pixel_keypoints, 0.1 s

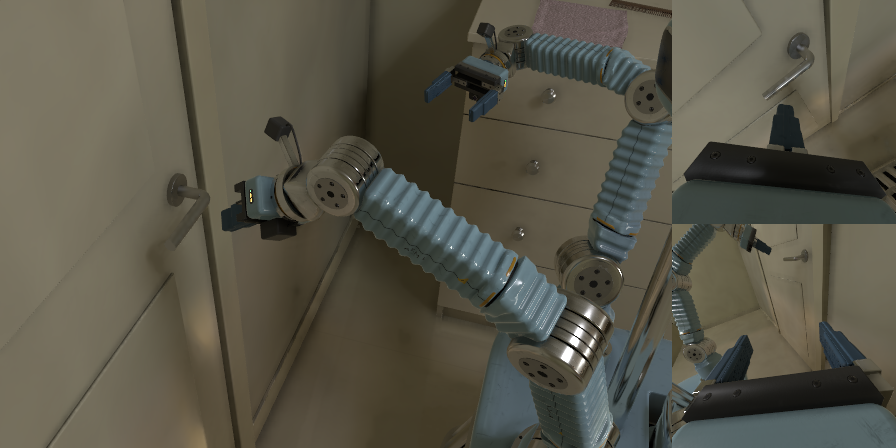R 222 -231 1416, -67 59 -46, -74 -43 52, 94. L -142 -6 1005, -68 22 70, 72 8 69, 0. Camera 1681, 1 -76 -65

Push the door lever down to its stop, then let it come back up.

R650273500639335500590304500 L446438517391480506377476501
